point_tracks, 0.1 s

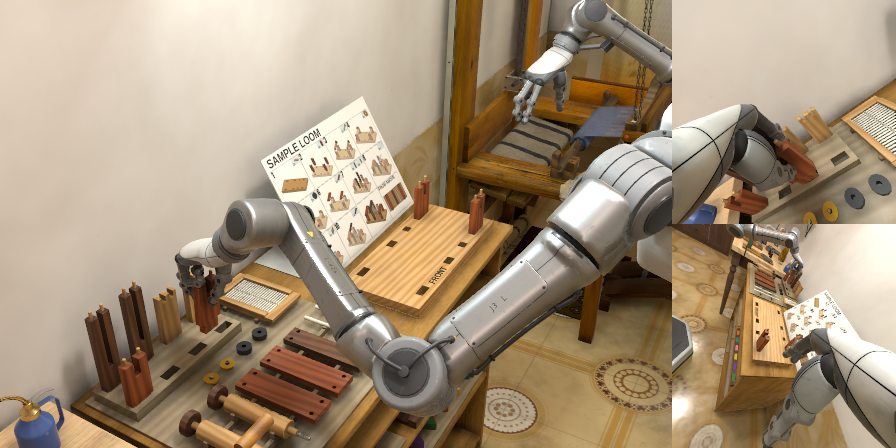R 486 -262 1758, 2 86 50, -88 26 -40, 104, tips 9 -10 133, 26 112 135, 6 113 135, -10 43 72. L -230 125 1323, -10 84 54, 85 35 -38, 11, tips 16 -36 134, 26 -62 135, 6 -63 135, -11 -45 62. Base. Camera 1678, -2 -86 -51
0: (547.5, 61.9, 1.698)
1: (561.5, 106.5, 1.782)
2: (520.9, 116.8, 1.733)
3: (0.009, -0.010, 0.133)
4: (0.026, 0.112, 0.135)
5: (0.006, 0.113, 0.135)
6: (-0.010, 0.043, 0.072)
10: (205.3, 237.8, 1.258)
11: (211.8, 297.1, 1.317)
12: (198.1, 290.4, 1.329)
13: (0.016, -0.036, 0.134)
14: (0.026, -0.062, 0.135)
15: (0.006, -0.063, 0.135)
16: (-0.011, -0.045, 0.062)
base: (0.000, 0.000, 0.000)

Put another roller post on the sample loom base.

0: (547.6, 61.9, 1.698)
1: (561.6, 106.5, 1.782)
2: (521.0, 116.8, 1.733)
5: (0.007, 0.113, 0.135)
6: (-0.010, 0.043, 0.071)
10: (231.7, 226.4, 1.290)
11: (235.8, 283.6, 1.351)
12: (227.0, 279.5, 1.359)
13: (0.018, -0.053, 0.129)
14: (0.024, -0.053, 0.132)
15: (0.006, -0.056, 0.132)
16: (-0.011, -0.045, 0.061)
